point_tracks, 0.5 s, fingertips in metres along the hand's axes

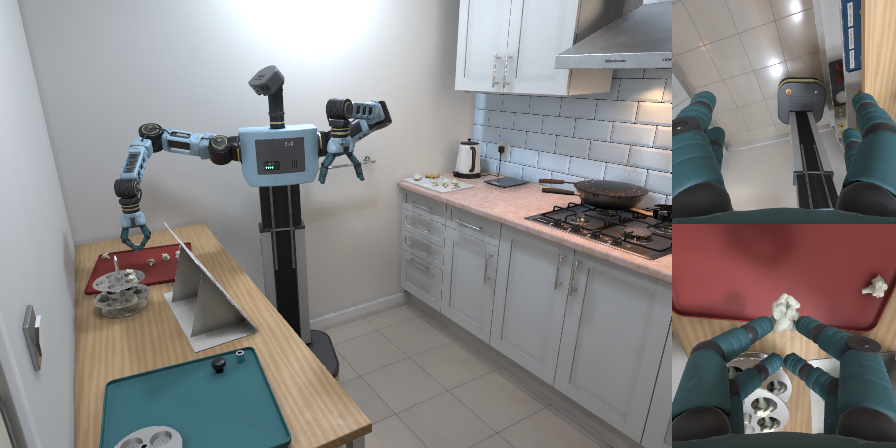R -731 81 1679, 3 94 33, 91 -16 38, 18, tips 19 -17 131, 19 17 131, -19 7 127, -19 -9 128. L 17 -156 1513, 3 94 33, -98 9 -19, 112, tips 19 66 131, 19 -66 131, -19 -66 131, -19 66 131. Base. Camera 760, -3 -94 -33
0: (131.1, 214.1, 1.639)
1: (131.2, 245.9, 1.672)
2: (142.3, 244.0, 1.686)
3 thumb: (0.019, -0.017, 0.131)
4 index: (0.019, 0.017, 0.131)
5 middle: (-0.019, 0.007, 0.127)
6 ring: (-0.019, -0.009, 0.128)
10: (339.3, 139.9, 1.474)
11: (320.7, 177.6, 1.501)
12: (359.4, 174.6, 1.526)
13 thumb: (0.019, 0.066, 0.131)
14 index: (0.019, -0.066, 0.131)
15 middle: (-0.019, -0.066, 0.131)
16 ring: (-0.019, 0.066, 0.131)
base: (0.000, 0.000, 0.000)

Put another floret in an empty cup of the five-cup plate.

0: (112.6, 213.8, 1.552)
1: (116.8, 245.9, 1.597)
2: (121.2, 247.0, 1.586)
3 thumb: (0.019, -0.009, 0.128)
4 index: (0.019, 0.007, 0.127)
5 middle: (-0.019, 0.006, 0.127)
6 ring: (-0.019, -0.008, 0.127)
10: (339.5, 139.9, 1.474)
11: (320.8, 177.6, 1.501)
12: (359.5, 174.7, 1.526)
